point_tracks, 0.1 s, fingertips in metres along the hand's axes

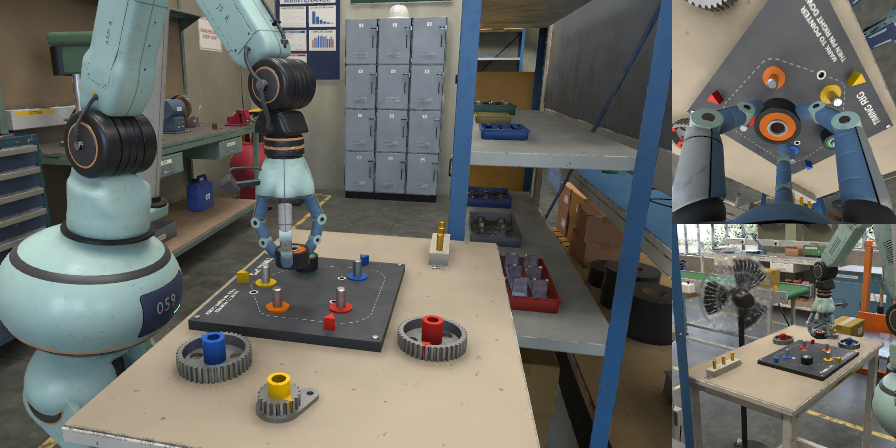R -76 42 807, 0 96 28, -7 -28 96, 46, tips 0 -35 146, 20 12 146, -31 17 146. Base. Camera 359, 0 -96 -27
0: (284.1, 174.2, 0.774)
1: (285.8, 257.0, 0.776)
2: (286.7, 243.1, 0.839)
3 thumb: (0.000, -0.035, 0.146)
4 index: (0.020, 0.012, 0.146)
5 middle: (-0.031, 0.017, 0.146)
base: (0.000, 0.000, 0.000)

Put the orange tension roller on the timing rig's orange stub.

0: (270.4, 185.3, 0.757)
1: (271.9, 268.3, 0.765)
2: (273.8, 256.7, 0.814)
3 thumb: (0.000, -0.022, 0.143)
4 index: (0.005, 0.004, 0.139)
5 middle: (-0.015, 0.006, 0.140)
